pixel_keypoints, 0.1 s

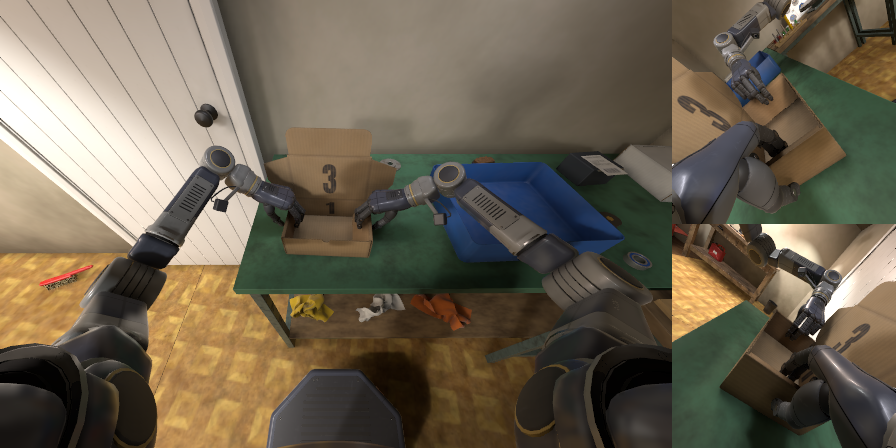R 96 4 646, -32 59 74, -95 -24 -21, 25, tips 15 34 125, 24 74 125, 6 74 126, -10 40 66, -21 39 59. L -138 -5 659, 15 63 77, -99 5 15, 31, tips 15 -23 125, 24 -69 125, 7 -70 126, -10 -40 65, -22 -39 59. Base. Head 0 50. Camera 553, 0 -64 -77

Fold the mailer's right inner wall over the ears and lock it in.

R554458500538502498527498500t500504500i500500500m500497500r500500501l500500500 L439454513443499510463498509t500500500i500500500m500500500r500500504l500500500 B500500500
